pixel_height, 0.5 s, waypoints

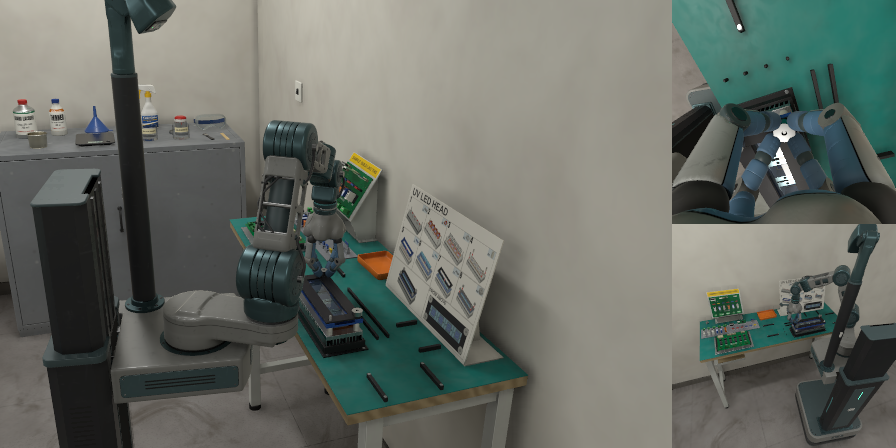R -13 694 1493, 0 100 0, 74 0 -68, 18, tips 0 -18 157, 18 0 157, 0 19 157, -19 0 157. Base. Camera 792, 1 36 93, 100 -3 0

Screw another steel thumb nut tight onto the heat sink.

R323267100500542500485t500520489i472500483m500470481r530500481 B500500500
